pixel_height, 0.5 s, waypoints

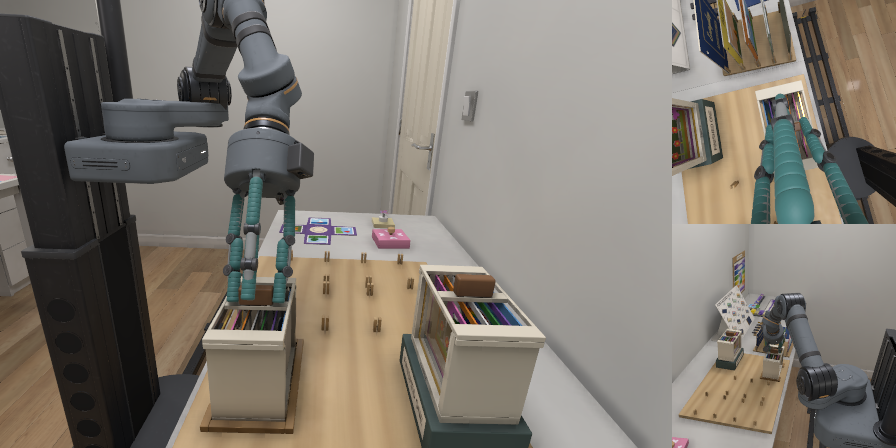R -91 229 397, 2 82 -57, -86 -28 -42, 51. Base. Camera 398, 1 33 94, 100 -4 0

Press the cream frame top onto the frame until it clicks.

R254301153504500500491 B500500500
